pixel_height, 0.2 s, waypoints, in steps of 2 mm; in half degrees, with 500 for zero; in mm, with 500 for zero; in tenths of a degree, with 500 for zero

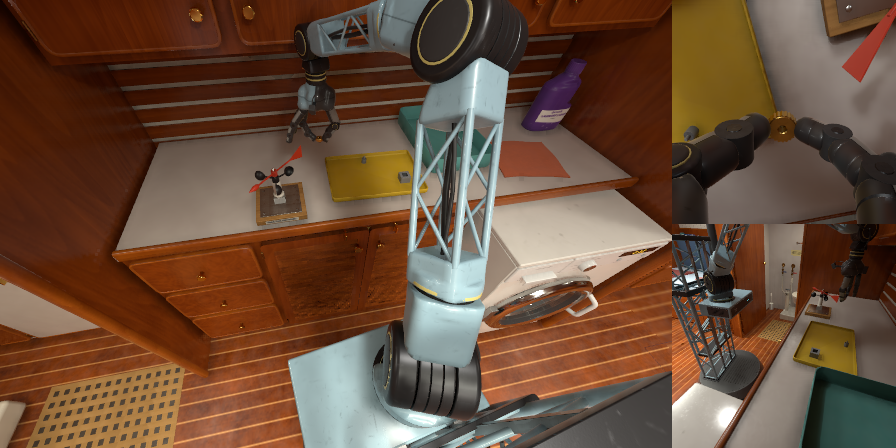R -59 505 809, -1 100 0, -99 -1 14, 18, tips 0 -23 175, 30 96 176, 0 18 178, -30 95 176. Base. Camera 1592, 0 77 64, 100 0 0

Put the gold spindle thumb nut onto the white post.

R314134548500482500485t500520492i500500500m500470485r500500500 B500500500
